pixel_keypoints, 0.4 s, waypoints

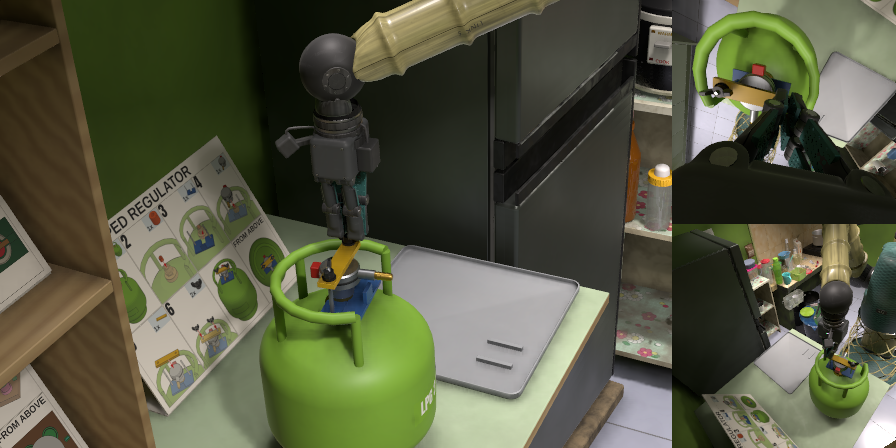R 16 0 1531, 8 85 52, 36 -51 78, 4. Camera 1167, -7 -85 -53

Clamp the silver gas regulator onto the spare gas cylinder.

R502384500503503505516497496
